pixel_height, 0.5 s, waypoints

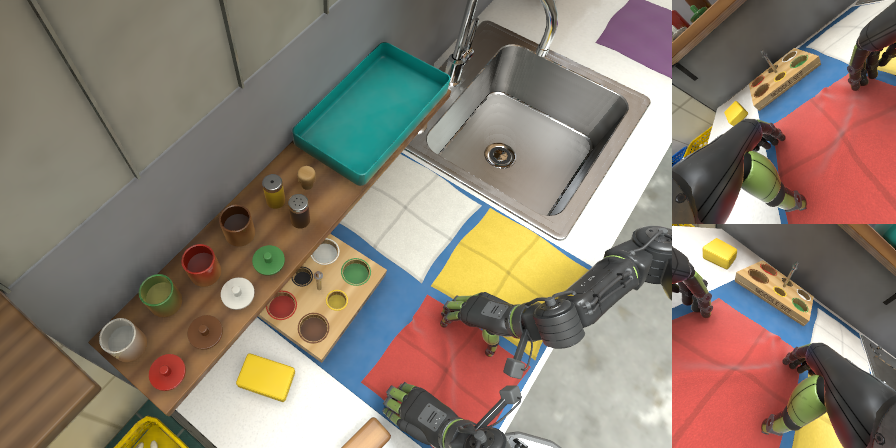R 263 1008 296, -4 100 -9, -78 2 62, 86, tips 15 -3 125, 21 97 125, 5 98 126, -13 97 122, -27 96 106. L 159 1009 155, 2 100 9, 78 4 -63, 85, tips 15 3 125, 21 -97 125, 4 -97 125, -13 -98 122, -27 -96 106. Base. Camera 1038, 0 88 48, 100 0 0

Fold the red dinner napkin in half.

R472336029505500506501t500501500i500500500m500500500r500501500l500501500 L420409028500500500501t500500500i500500500m500500500r500500500l500498500 B500500500
